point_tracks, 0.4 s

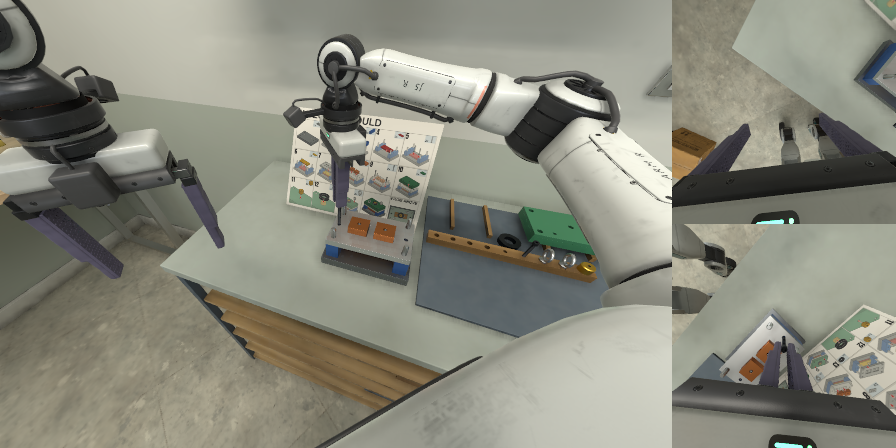R 8 -58 516, 0 71 71, -31 -67 67, 12. L -250 42 335, 0 71 70, 92 -28 28, 128. Base. Camera 488, 0 -71 -70
0: (339.5, 148.8, 0.431)
1: (340.9, 202.1, 0.505)
2: (336.5, 193.8, 0.527)
10: (111.0, 183.7, 0.250)
11: (220.1, 236.2, 0.355)
12: (107.8, 267.4, 0.314)
base: (0.000, 0.000, 0.000)

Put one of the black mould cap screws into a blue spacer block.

0: (339.4, 161.7, 0.450)
1: (339.8, 209.6, 0.528)
2: (337.1, 204.4, 0.542)
10: (110.9, 183.4, 0.250)
11: (220.1, 236.0, 0.355)
12: (107.7, 267.2, 0.313)
